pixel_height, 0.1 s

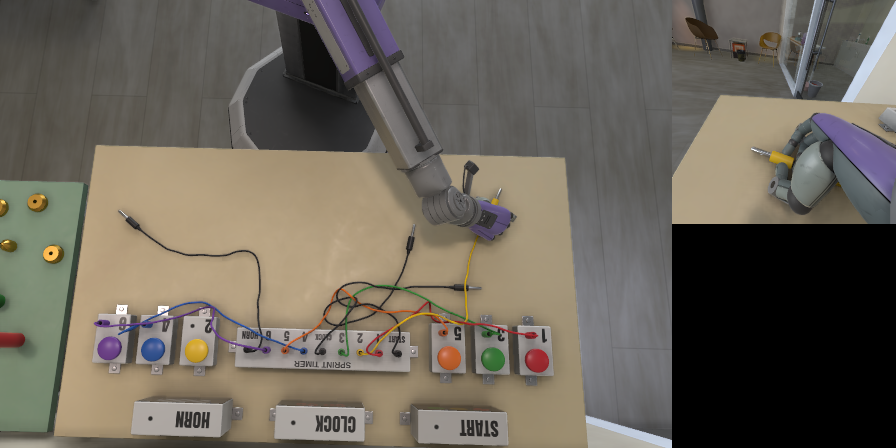R 359 1123 301, 22 88 41, 88 0 -48, 0, tips 18 33 104, 19 58 104, 6 36 87, -9 32 78, -18 32 71. Base. Camera 1120, 0 97 23, 100 0 0

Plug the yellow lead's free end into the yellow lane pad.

R492206003500500500501t503524484i505478481m500498496r500499496l502499496 B500500500
